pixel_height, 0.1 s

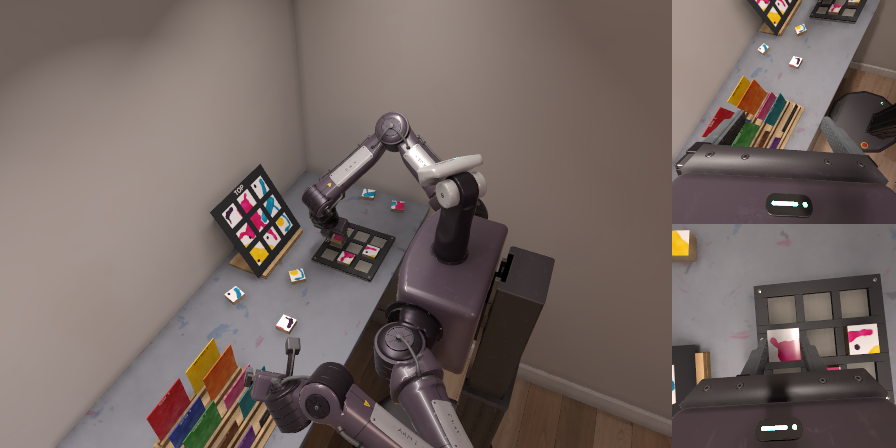R -24 1129 1157, 20 90 39, 89 0 -45, 45. L -141 893 498, -23 73 64, 95 32 -2, 110. Base. Camera 1180, -2 68 73, 100 3 0

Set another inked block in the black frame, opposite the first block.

R336234049500500500490 L278377286500500500500 B500500500
